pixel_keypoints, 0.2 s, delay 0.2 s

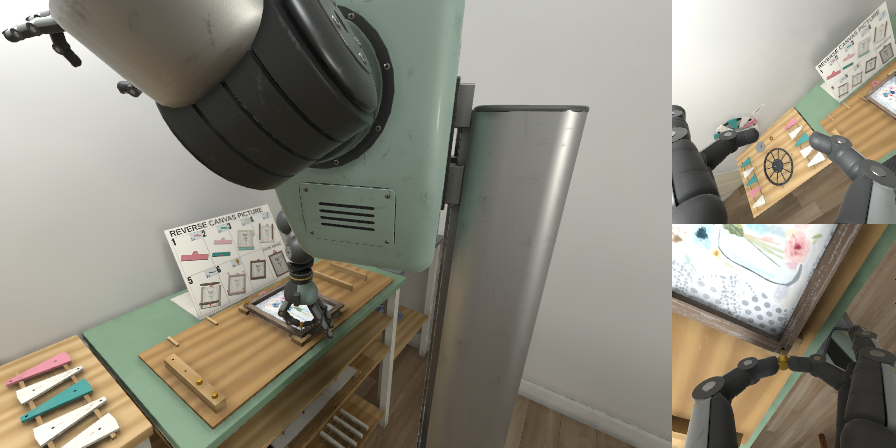R -95 285 890, -2 95 32, 99 6 -11, 8, tips 0 -14 128, 23 79 145, 0 11 130, -23 84 143. L -379 -237 512, -55 44 71, 82 44 37, 53, tips 0 36 132, 23 -103 129, 0 -34 134, -23 -102 129. Base. Camera 611, 2 -95 -32

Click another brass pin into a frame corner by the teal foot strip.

R464598503461654502468655503t500504498i500500500m500492496r500505497 L267177500290300502237257498t500500500i500501501m500500500r500500500 B500500500
